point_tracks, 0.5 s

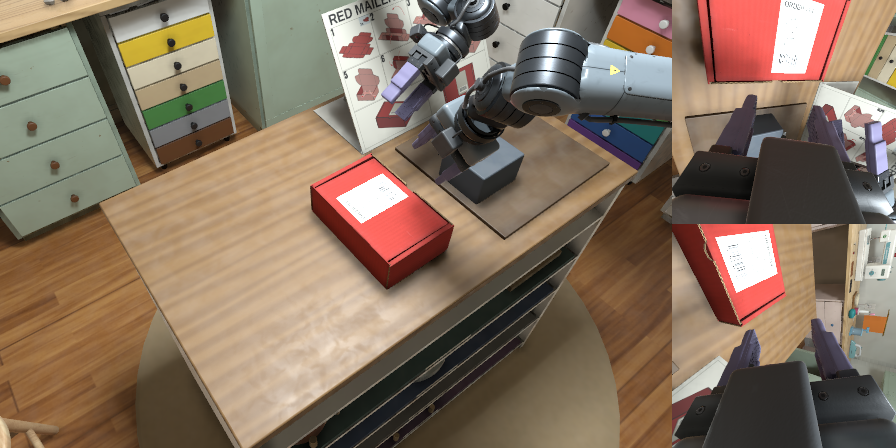R 113 -221 942, -67 73 12, -45 -26 -85, 60. L 162 -108 850, -29 28 92, -52 -85 9, 60. Base. Camera 787, 0 -63 -78
0: (441.9, 52.2, 0.927)
1: (404.0, 112.7, 0.976)
2: (388.8, 92.3, 0.907)
10: (471.3, 125.4, 0.740)
11: (419.6, 137.8, 0.853)
12: (445.6, 178.2, 0.846)
base: (0.000, 0.000, 0.000)

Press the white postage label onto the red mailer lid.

done
